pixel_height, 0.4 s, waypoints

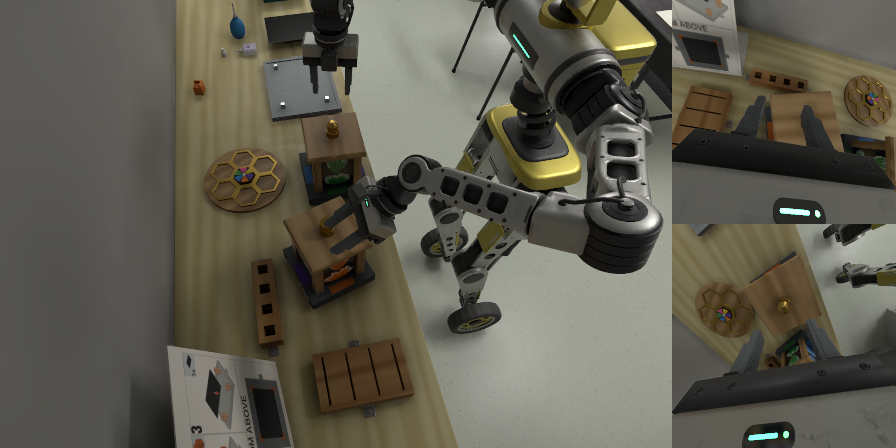R -14 656 782, 0 100 0, 100 0 -8, 60. L -7 715 433, -69 71 -13, -19 0 98, 50. Base. Camera 972, -1 84 54, 100 1 0

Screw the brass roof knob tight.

done
